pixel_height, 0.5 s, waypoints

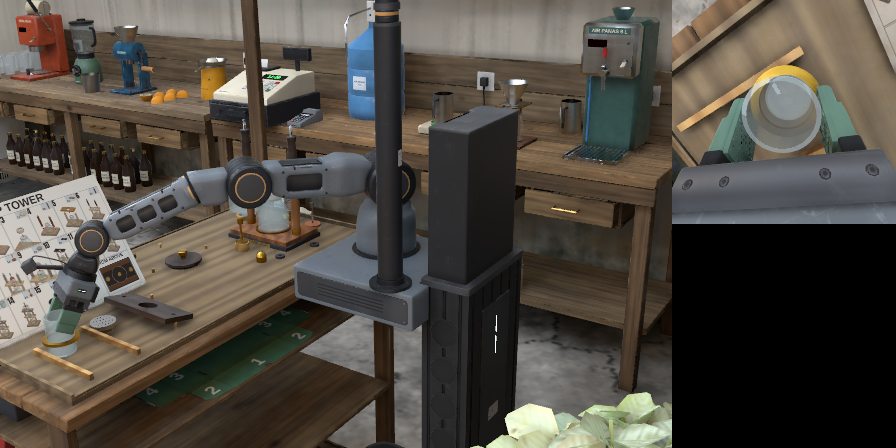R -601 751 1515, -41 88 -26, -52 1 85, 57. Base. Camera 833, -1 34 94, 100 4 0

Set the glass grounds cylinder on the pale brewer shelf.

R100251177500500500493 B500500500
